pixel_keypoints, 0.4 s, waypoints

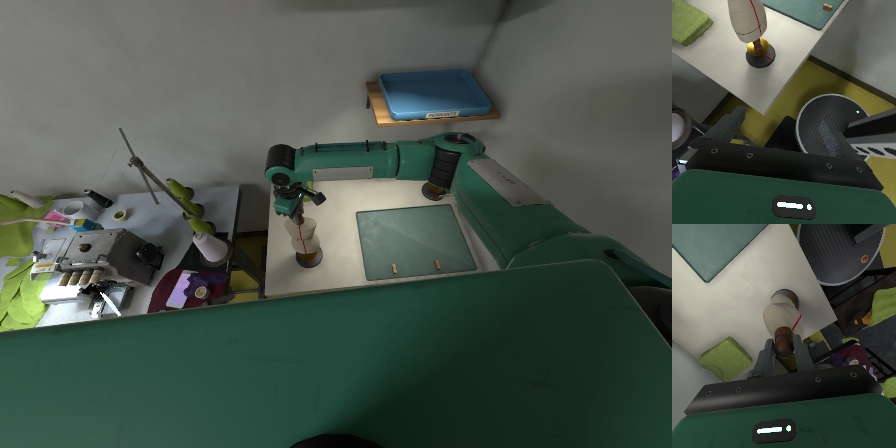R -116 -28 691, 2 49 87, -33 82 -46, 27. L -284 270 665, 50 -3 87, 53 80 -27, 110. Base. Camera 916, -1 -49 -87

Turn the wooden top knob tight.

R453448500467482490455488512 L360664500 B500500500
